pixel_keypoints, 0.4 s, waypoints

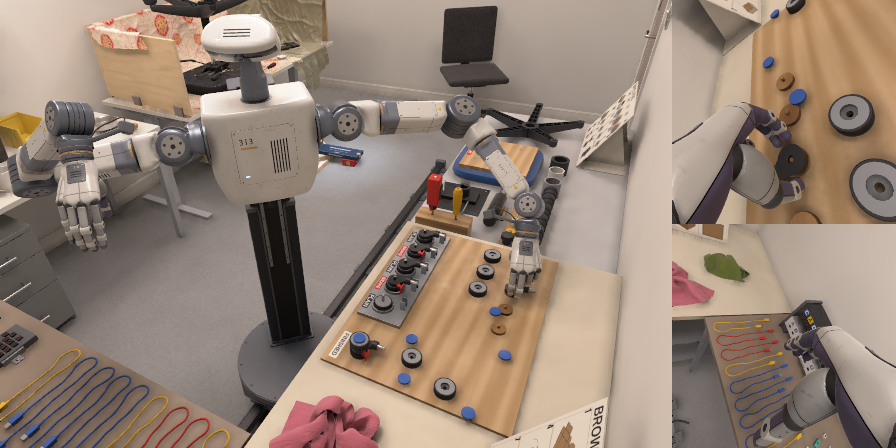R -474 6 972, 5 81 58, 25 55 -80, 96, tips 15 -12 123, 21 106 124, 4 106 125, -13 107 122, -28 104 102. L 487 168 1310, 5 81 58, 25 -58 78, 48, tips 15 -15 124, 23 -78 125, 7 -78 125, -10 -40 66, -21 -39 59. Base. Camera 959, -5 -81 -58

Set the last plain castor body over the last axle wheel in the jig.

R247427500 L681543504674583500674603508t500493500i500509500m500509500r500500500l500500499 B500500500
